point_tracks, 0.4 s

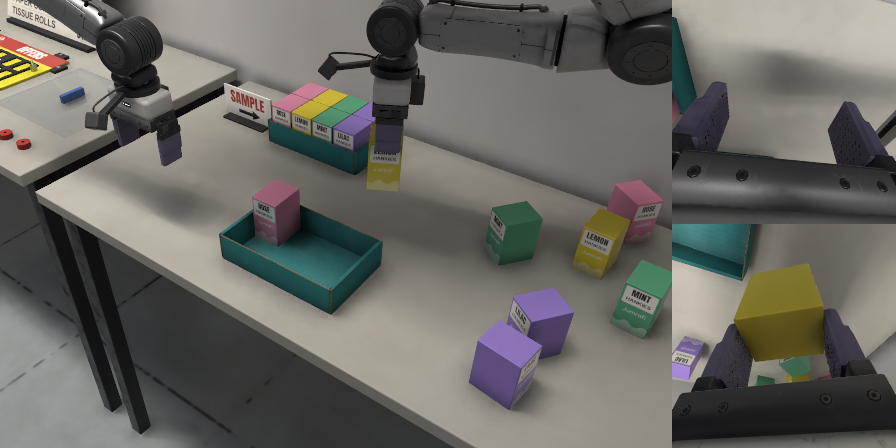R 83 -144 997, -1 79 61, 11 -61 78, 65. L -313 -132 1062, -1 79 62, -81 -37 45, 94. Base. Camera 715, 1 -79 -62
0: (393.3, 59.0, 0.923)
1: (386.6, 145.2, 0.964)
2: (389.1, 118.3, 1.031)
10: (135.4, 77.5, 0.988)
11: (125.7, 133.8, 1.088)
12: (172.0, 154.8, 1.037)
base: (0.000, 0.000, 0.000)

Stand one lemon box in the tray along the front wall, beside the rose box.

0: (328.3, 68.2, 0.914)
1: (312.5, 152.0, 0.960)
2: (342.6, 129.7, 1.015)
10: (135.4, 77.6, 0.988)
11: (125.8, 133.9, 1.088)
12: (172.0, 154.9, 1.037)
